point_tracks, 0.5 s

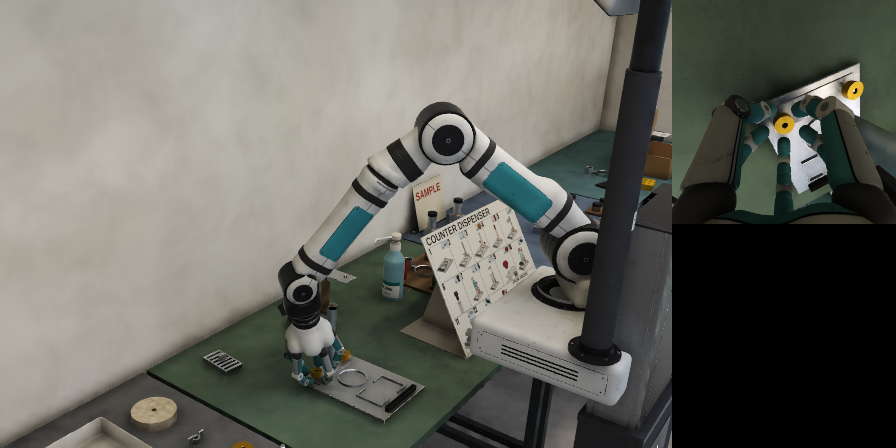R -41 318 1655, 13 81 57, 94 8 -34, 40, tips 0 -28 147, 27 -9 147, 17 22 146, -16 23 147, -26 -8 146. Base. Camera 943, 3 -93 -37
0: (307.5, 329.5, 1.586)
1: (303.2, 367.8, 1.665)
2: (329.0, 371.9, 1.645)
3: (0.000, -0.028, 0.147)
4: (0.027, -0.009, 0.147)
5: (0.017, 0.022, 0.146)
6: (-0.016, 0.023, 0.147)
7: (-0.026, -0.008, 0.146)
base: (0.000, 0.000, 0.000)

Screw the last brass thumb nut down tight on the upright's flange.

0: (301.9, 342.5, 1.554)
1: (302.3, 364.8, 1.660)
2: (328.5, 369.8, 1.640)
5: (0.018, 0.023, 0.146)
6: (-0.016, 0.022, 0.146)
7: (-0.027, -0.009, 0.146)
